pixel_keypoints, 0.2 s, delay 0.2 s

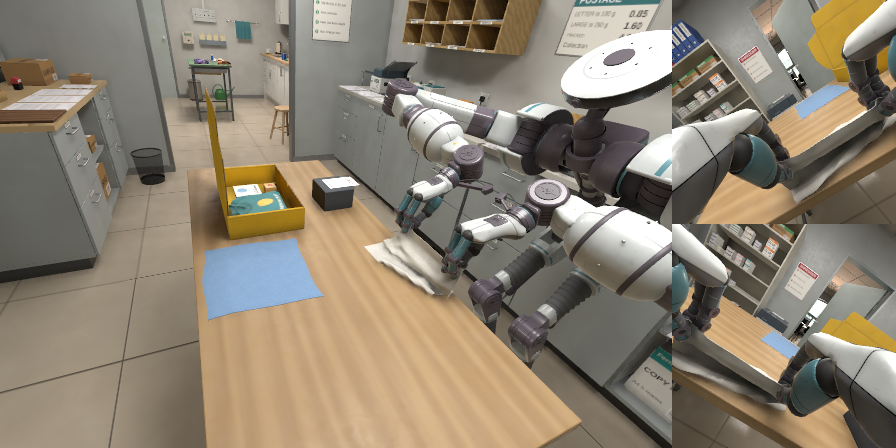R 205 8 896, -40 85 33, -81 -17 -56, 0, tips 23 54 151, 28 69 155, 6 61 151. L 277 105 747, -41 84 35, 83 19 52, 0, tips 21 -51 154, 30 -67 156, 6 -63 154. Base. Camera 525, 7 -85 -52

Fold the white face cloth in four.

R588423461573484470565482465t503529485i501476489m500495498 L643475450619544459612543460t502483494i499514495m501504498 B500500500
